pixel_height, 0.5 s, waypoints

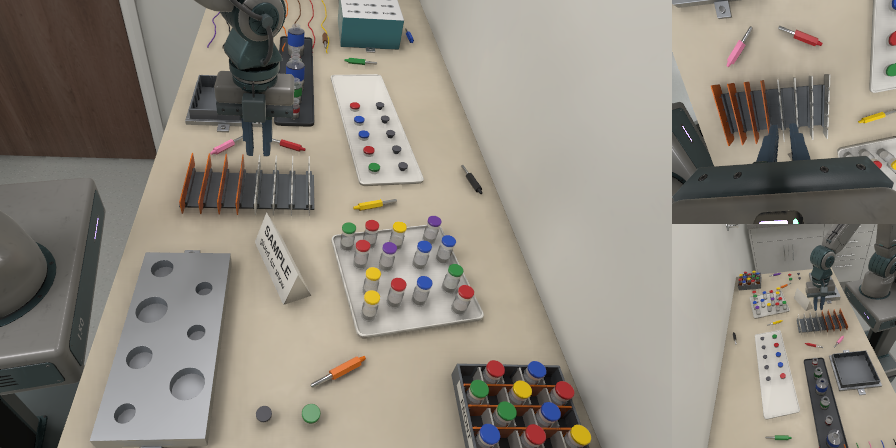R -91 484 629, -1 100 1, 100 1 4, 16. Camera 587, 5 72 69, 100 -7 0

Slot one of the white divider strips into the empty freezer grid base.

R257178031500500500500
